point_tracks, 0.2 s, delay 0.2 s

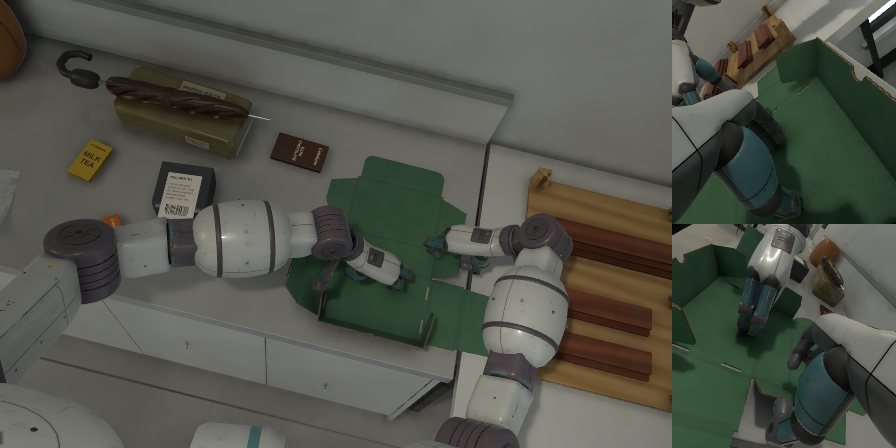R 258 82 1420, -18 37 91, -90 -43 -1, 27, tips 24 26 130, 24 92 135, 9 55 93. L 83 126 1412, -6 30 95, -98 -19 0, 72, tips 20 -11 153, 28 -103 154, 6 -105 154. Base. Camera 1342, 9 -42 -90
0: (468.6, 240.7, 1.311)
1: (458.1, 263.5, 1.421)
2: (439.5, 254.6, 1.420)
3: (0.024, 0.026, 0.130)
4: (0.024, 0.092, 0.135)
5: (0.009, 0.055, 0.093)
10: (378.5, 266.0, 1.298)
11: (351.8, 274.8, 1.412)
12: (392.0, 282.4, 1.412)
13: (0.020, -0.011, 0.153)
14: (0.028, -0.103, 0.154)
15: (0.006, -0.105, 0.154)
base: (0.000, 0.000, 0.000)

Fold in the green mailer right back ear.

0: (450.7, 233.3, 1.303)
1: (440.9, 256.7, 1.412)
2: (422.3, 247.7, 1.412)
3: (0.025, 0.026, 0.133)
5: (0.009, 0.054, 0.093)
10: (376.5, 268.7, 1.313)
11: (349.7, 276.9, 1.427)
12: (389.5, 284.9, 1.428)
13: (0.022, -0.011, 0.153)
14: (0.030, -0.105, 0.154)
